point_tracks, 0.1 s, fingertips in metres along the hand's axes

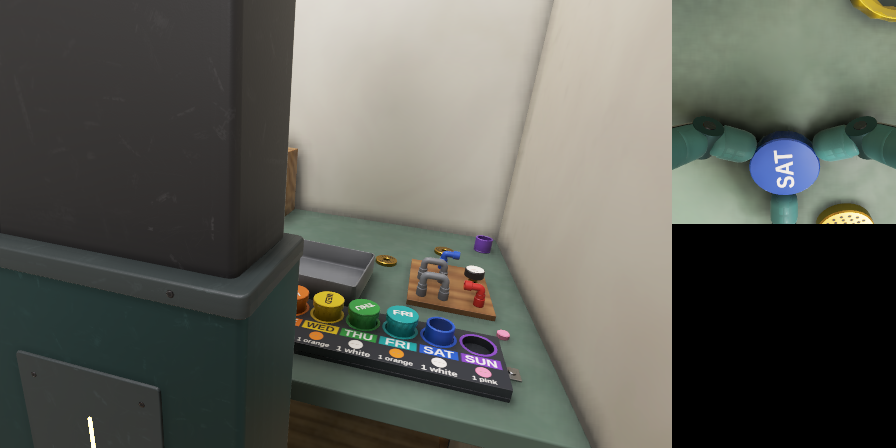R -311 22 861, -9 95 31, 27 32 -91, 42, tips 0 -29 136, 26 15 137, -25 15 136. Base. Camera 317, 9 -95 -31
0: (191.9, 179.2, 0.824)
1: (193.9, 228.2, 0.889)
2: (192.3, 238.0, 0.833)
3 thumb: (0.000, -0.029, 0.136)
4 index: (0.026, 0.015, 0.137)
5 middle: (-0.025, 0.015, 0.136)
base: (0.000, 0.000, 0.000)

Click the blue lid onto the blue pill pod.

0: (191.9, 179.3, 0.824)
1: (193.7, 229.5, 0.882)
2: (192.5, 236.6, 0.841)
3 thumb: (0.000, -0.020, 0.132)
4 index: (0.016, 0.010, 0.132)
5 middle: (-0.016, 0.010, 0.131)
